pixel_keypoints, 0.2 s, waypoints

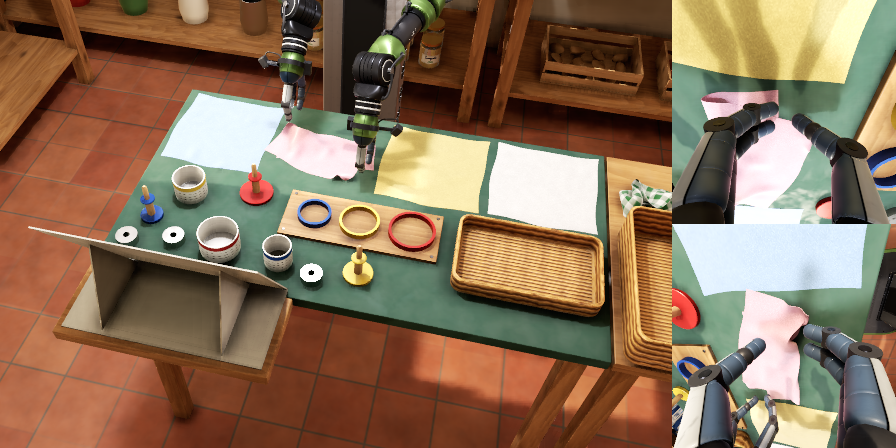R -109 -284 1682, -5 78 63, 22 -60 77, 41, tips 0 -29 145, 12 29 146, -12 29 146. L 65 -149 1640, -2 65 76, -22 74 -64, 16, tips 0 17 145, 12 -14 146, -12 -17 146. Base. Camera 1187, 1 -65 -76

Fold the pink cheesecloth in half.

R453267498450341502456324498t500501500i500499500m500498500 L526348495521418490526392500t500512500i500486500m500489500 B500500500
